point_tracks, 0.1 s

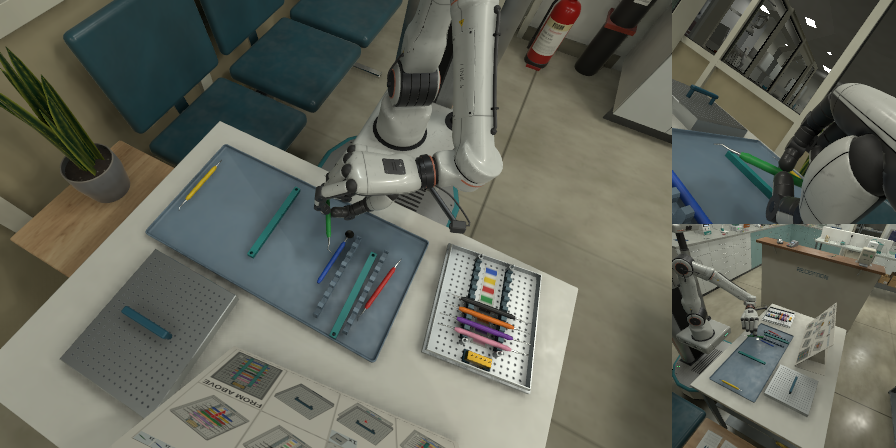R -20 -24 695, -70 41 59, -71 -27 -65, 0, tips 24 55 154, 26 79 157, 9 63 89, -15 60 80, -31 60 73. Base. Camera 682, 4 -47 -88
0: (370.2, 182.8, 0.624)
1: (328.5, 212.7, 0.702)
2: (321.2, 209.8, 0.689)
3: (0.024, 0.055, 0.154)
4: (0.026, 0.079, 0.157)
5: (0.009, 0.063, 0.089)
6: (-0.015, 0.060, 0.080)
7: (-0.031, 0.060, 0.073)
base: (0.000, 0.000, 0.000)

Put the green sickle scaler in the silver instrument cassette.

0: (399.9, 190.4, 0.625)
1: (354.7, 224.4, 0.693)
2: (348.2, 222.6, 0.678)
3: (0.025, 0.062, 0.151)
4: (0.027, 0.072, 0.154)
6: (-0.015, 0.061, 0.080)
7: (-0.030, 0.059, 0.073)
base: (0.000, 0.000, 0.001)
